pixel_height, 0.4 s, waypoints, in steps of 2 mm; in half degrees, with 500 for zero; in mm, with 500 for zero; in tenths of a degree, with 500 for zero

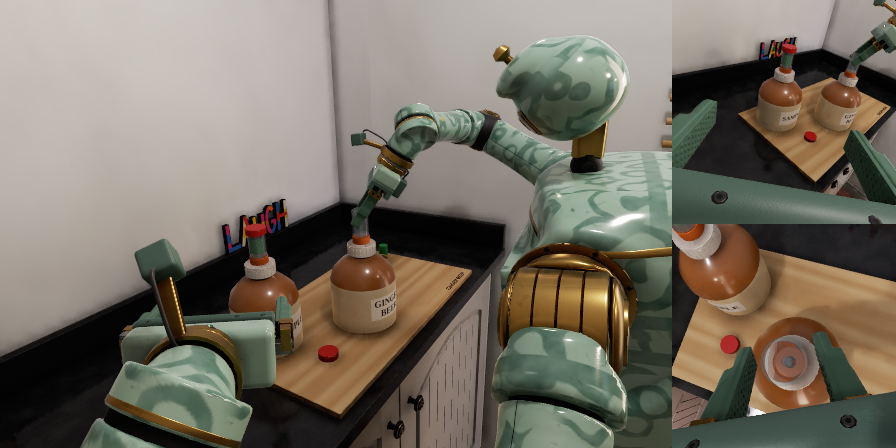R 29 287 872, -55 83 5, 10 0 100, 50. L -130 226 399, -12 19 97, 99 6 11, 110. Base. Camera 1450, -2 33 95, 100 6 0

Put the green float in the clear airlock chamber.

R352208588500507501500 L221312612 B500500500
